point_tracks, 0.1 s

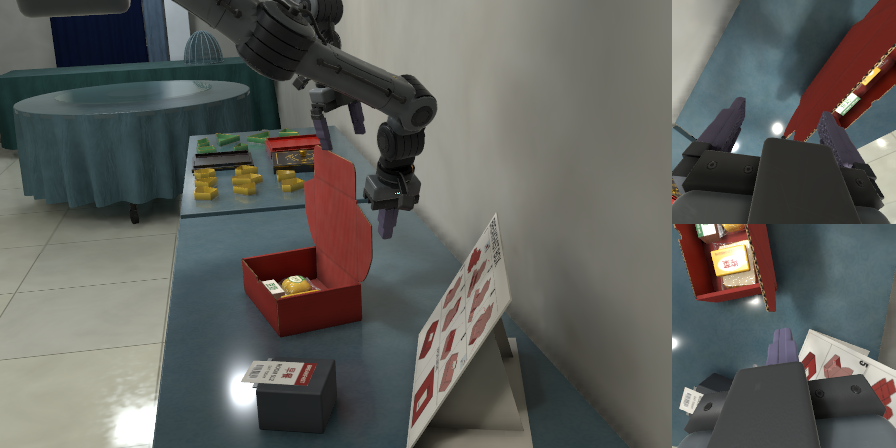R 96 12 1510, -9 79 61, 93 -15 33, 0. L 16 -197 1749, 23 90 36, -72 41 -56, 94. Base. Camera 1479, -4 -95 -30
0: (392.9, 178.6, 1.437)
1: (379.7, 229.9, 1.507)
2: (389.0, 228.3, 1.514)
10: (329.6, 84.2, 1.706)
11: (323.8, 144.5, 1.718)
12: (359.9, 127.1, 1.781)
base: (0.000, 0.000, 0.000)

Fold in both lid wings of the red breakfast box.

0: (392.6, 178.9, 1.436)
1: (379.3, 230.2, 1.506)
2: (388.7, 228.6, 1.513)
10: (323.3, 88.1, 1.703)
11: (317.6, 148.5, 1.716)
12: (354.1, 130.6, 1.779)
